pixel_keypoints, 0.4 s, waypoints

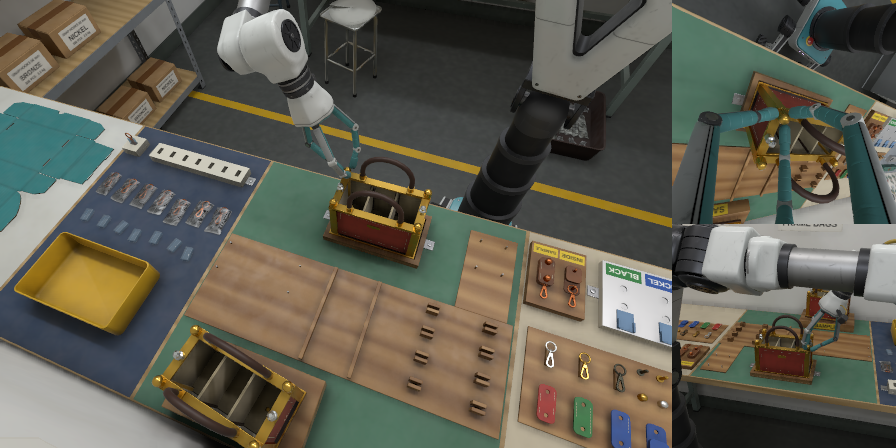R 22 -119 776, 42 59 69, 79 14 -60, 16, tips 0 -15 199, 13 7 199, -12 8 199. Base. Camera 740, -4 -52 -86

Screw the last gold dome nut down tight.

R484352500501426483516407517t500499500i501501500m499501500 B500500500
